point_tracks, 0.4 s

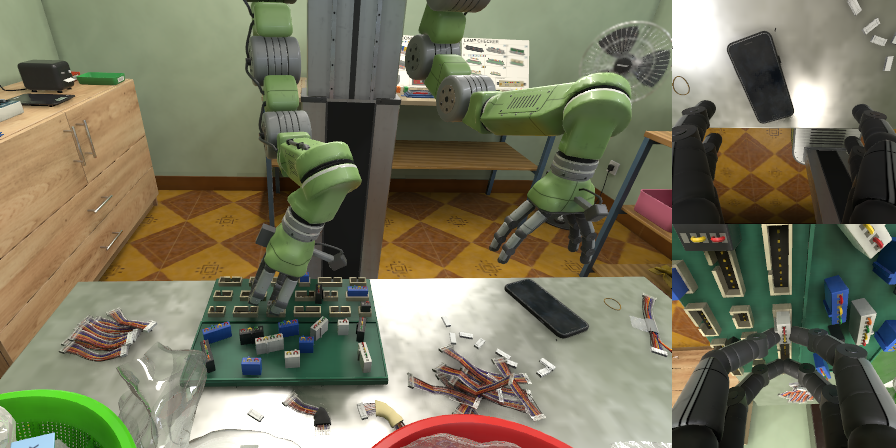R -120 126 636, -44 78 45, 3 51 -86, 5, tips 17 -10 145, 18 11 146, -18 4 146, -18 -5 145. L 364 48 672, -4 86 52, -100 -1 -6, 126, tips 18 74 147, 18 -74 147, -18 -74 147, -18 74 147. Base. Camera 490, 4 -86 -51
0: (290.9, 243.8, 0.582)
1: (264.7, 292.5, 0.647)
2: (262.7, 302.6, 0.626)
3: (0.017, -0.010, 0.145)
4: (0.018, 0.011, 0.146)
5: (-0.018, 0.004, 0.146)
6: (-0.018, -0.005, 0.145)
10: (562.8, 189.4, 0.610)
11: (499.3, 249.8, 0.668)
12: (578.2, 250.3, 0.677)
13: (0.018, 0.074, 0.147)
14: (0.018, -0.074, 0.147)
15: (-0.018, -0.074, 0.147)
16: (-0.018, 0.074, 0.147)
base: (0.000, 0.000, 0.000)

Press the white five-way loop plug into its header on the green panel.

0: (291.1, 247.6, 0.587)
1: (264.8, 296.1, 0.650)
2: (263.2, 304.3, 0.633)
3: (0.018, 0.016, 0.130)
4: (0.018, -0.027, 0.121)
5: (-0.018, -0.032, 0.118)
6: (-0.018, 0.031, 0.119)
10: (563.1, 190.1, 0.609)
11: (499.4, 250.5, 0.667)
12: (578.4, 251.0, 0.676)
